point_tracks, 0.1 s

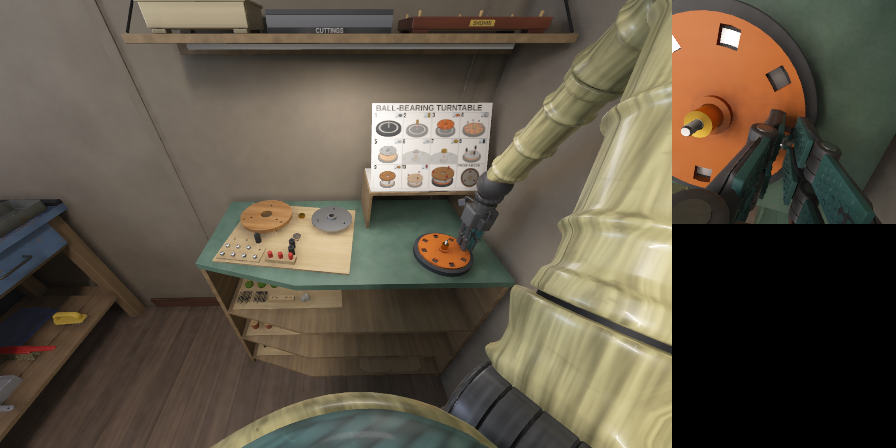R 450 65 803, -1 78 63, 100 -2 4, 11. Camera 614, 0 -78 -63
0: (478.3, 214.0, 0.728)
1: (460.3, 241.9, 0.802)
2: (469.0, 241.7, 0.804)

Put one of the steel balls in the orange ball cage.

0: (477.1, 216.6, 0.735)
1: (460.9, 244.0, 0.810)
2: (466.5, 243.8, 0.811)
